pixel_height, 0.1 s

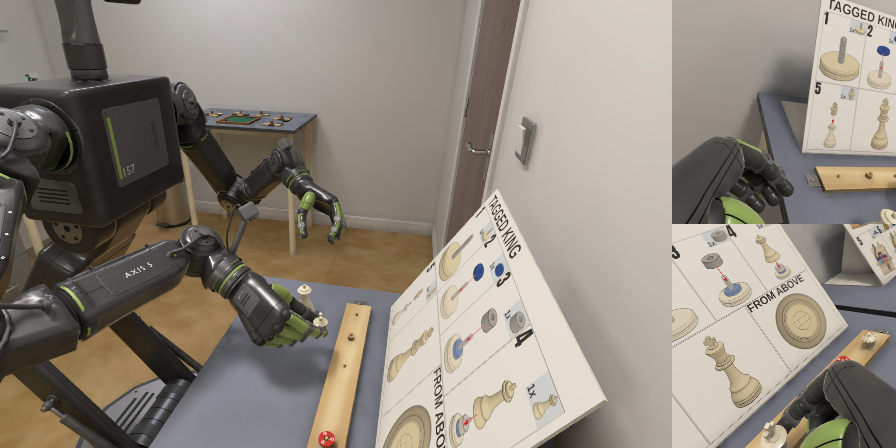R -21 412 494, 76 60 25, 32 0 -95, 4, tips 15 34 124, 15 62 125, 7 45 63, -10 42 56, -22 41 51. L -31 385 760, -9 62 -78, -99 0 11, 42, tips 15 -19 124, 21 -75 125, 4 -75 125, -12 -76 122, -28 -78 109. Base. Camera 481, 1 43 90, 100 -2 0

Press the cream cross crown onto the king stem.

R307300084500494500496t501512496i502488496m500500500r499500500l500500500 L317233096500500500501t500500500i500500500m500501500r500499500l500500500 B500500500
